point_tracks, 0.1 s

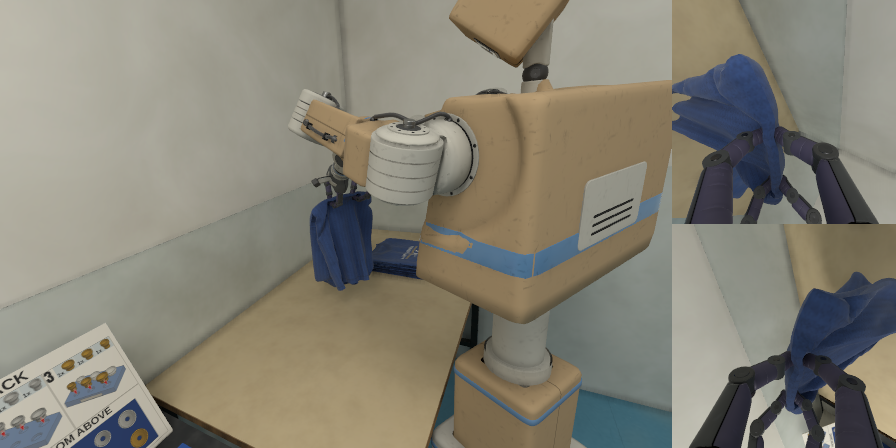R 55 -112 1193, -63 53 58, 45 85 -29, 0, tips 0 6 142, 0 23 145. L -22 -89 1141, -24 42 87, -44 -85 29, 1, tips 0 -5 143, 0 -23 145. Base. Camera 692, -9 -95 -31
0: (375.1, 169.3, 1.124)
1: (349.6, 188.2, 1.196)
2: (352.4, 193.1, 1.190)
3: (0.000, 0.006, 0.142)
4: (0.000, 0.023, 0.145)
10: (337.2, 176.5, 1.036)
11: (327.0, 193.5, 1.144)
12: (329.7, 198.8, 1.138)
13: (0.000, -0.005, 0.143)
14: (0.000, -0.023, 0.145)
base: (0.000, 0.000, 0.000)

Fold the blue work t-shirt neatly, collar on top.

0: (368.2, 174.4, 1.134)
1: (343.2, 190.9, 1.210)
2: (345.5, 195.8, 1.205)
3: (0.000, 0.021, 0.132)
4: (0.000, -0.005, 0.133)
10: (328.6, 182.2, 1.050)
11: (319.6, 196.2, 1.161)
12: (322.0, 201.3, 1.156)
13: (0.000, -0.022, 0.132)
14: (0.000, 0.005, 0.132)
